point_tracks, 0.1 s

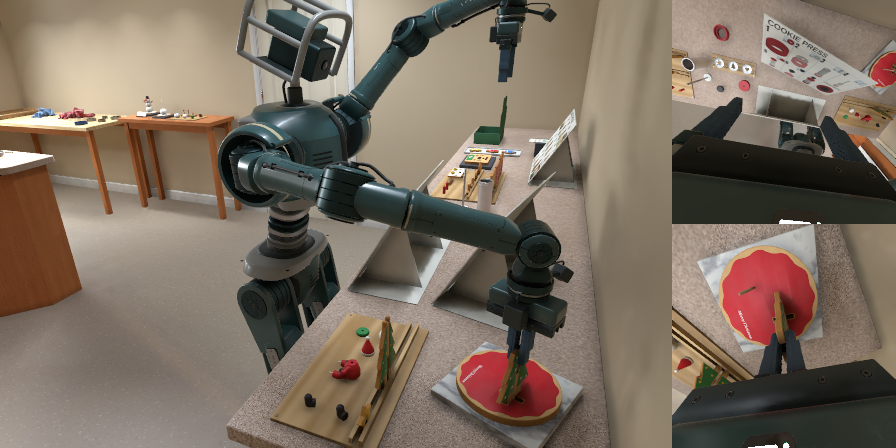R 311 222 778, 3 92 39, 69 26 -68, 8. L 425 -374 1144, 4 92 39, -42 36 -83, 110. Base. Camera 1522, -4 -92 -39
0: (526.4, 292.7, 0.732)
1: (509.4, 349.7, 0.788)
2: (525.1, 357.2, 0.769)
10: (510.0, 21.3, 1.097)
11: (501.6, 76.2, 1.090)
12: (507.6, 71.3, 1.198)
base: (0.000, 0.000, 0.000)

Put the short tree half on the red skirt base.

0: (526.4, 292.6, 0.732)
1: (506.7, 348.4, 0.791)
2: (528.0, 358.6, 0.765)
